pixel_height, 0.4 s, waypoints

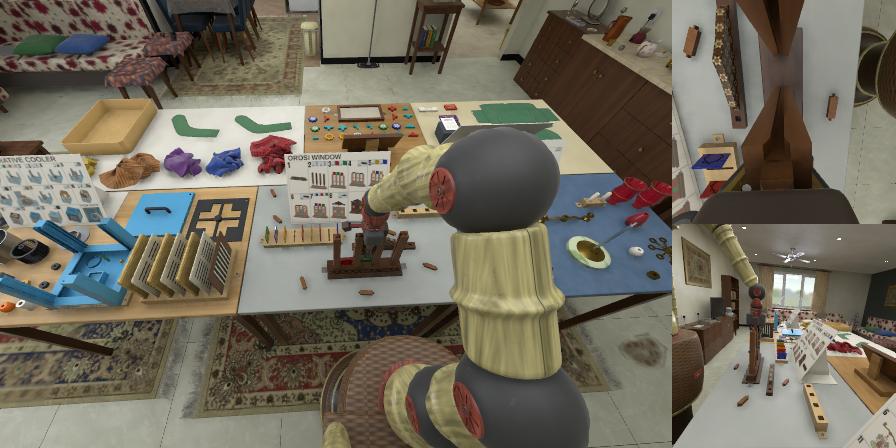R 113 789 438, 0 100 0, 5 0 -100, 3. Base. Camera 915, 0 81 58, 100 0 0

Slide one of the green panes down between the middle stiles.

R366252126500500500510 B500500500
